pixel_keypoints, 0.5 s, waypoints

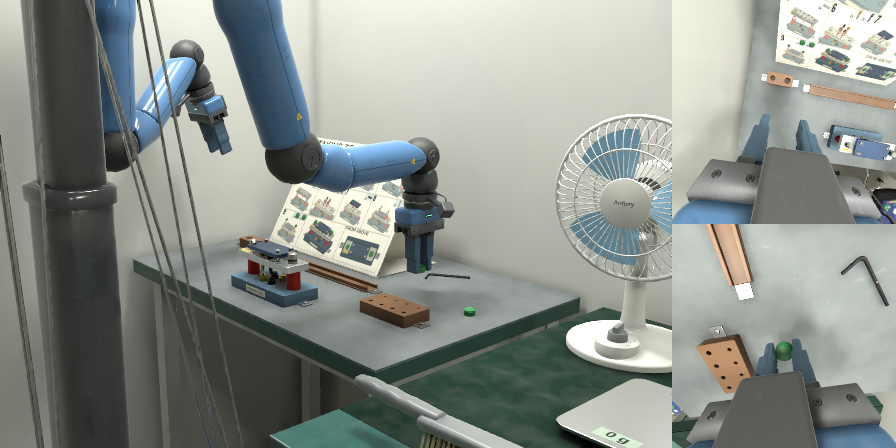R 169 84 1590, 2 97 23, 77 -16 62, 24. L -274 -182 1849, 27 86 43, 64 17 -75, 39. Base. Camera 511, 0 -97 -23

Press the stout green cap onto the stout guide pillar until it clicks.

R488427484485516488493514479 L367313500 B500500500
